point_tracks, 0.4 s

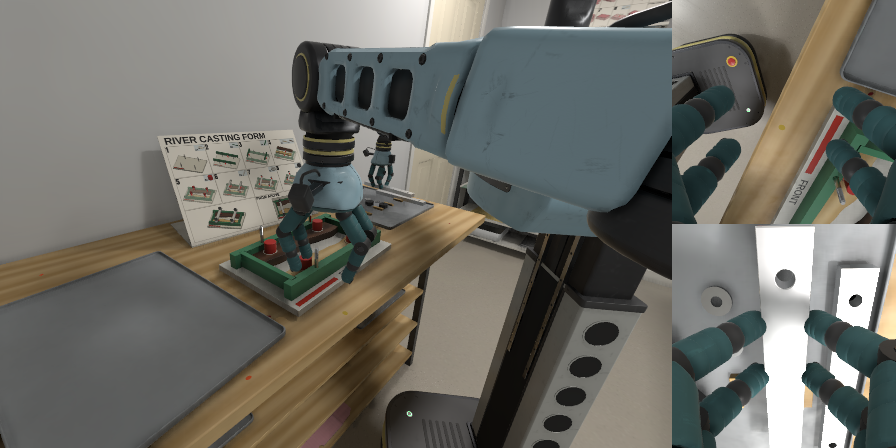R 175 -158 1196, -4 92 39, 67 -27 69, 19, tips 19 -17 130, 19 18 130, -19 18 131, -19 -17 130. L -14 50 405, -4 92 39, -95 -15 28, 56, tips 19 36 131, 19 -36 131, -19 -36 131, -19 36 131. Base. Camera 376, 4 -92 -39
0: (381.8, 152.8, 1.149)
1: (376.0, 184.1, 1.182)
2: (381.5, 182.4, 1.209)
3: (0.019, -0.017, 0.130)
4: (0.019, 0.018, 0.130)
5: (-0.019, 0.018, 0.131)
6: (-0.019, -0.017, 0.130)
10: (327.1, 172.0, 0.358)
11: (299.3, 254.6, 0.415)
12: (351.8, 265.2, 0.394)
13: (0.019, 0.036, 0.131)
14: (0.019, -0.036, 0.131)
15: (-0.019, -0.036, 0.131)
16: (-0.019, 0.036, 0.131)
base: (0.000, 0.000, 0.000)

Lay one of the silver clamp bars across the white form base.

0: (381.7, 151.0, 1.142)
1: (377.0, 182.2, 1.180)
2: (380.3, 181.1, 1.198)
3: (0.019, 0.013, 0.113)
4: (0.019, -0.026, 0.098)
5: (-0.019, -0.026, 0.098)
6: (-0.019, 0.026, 0.099)
10: (326.7, 172.0, 0.358)
11: (298.8, 254.6, 0.415)
12: (351.9, 265.2, 0.394)
14: (0.019, -0.037, 0.131)
